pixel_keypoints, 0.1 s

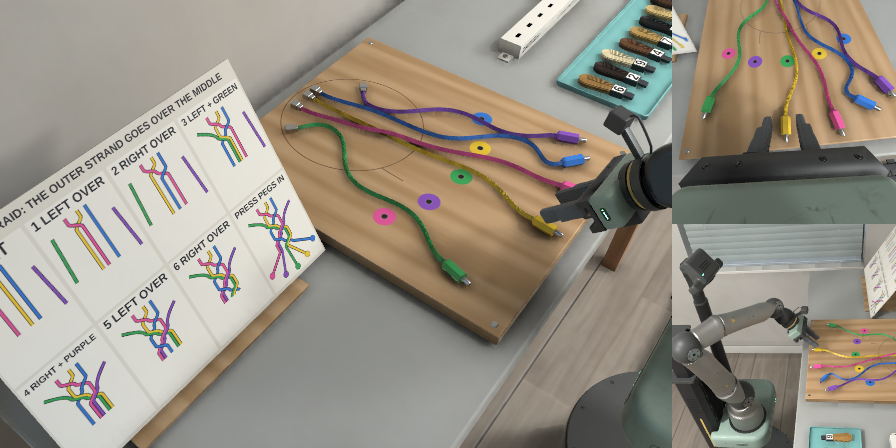R 305 -25 947, -51 17 84, 64 -57 51, 34. Camera 751, 0 -66 -75

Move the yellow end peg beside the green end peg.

R793448507708492507727459506
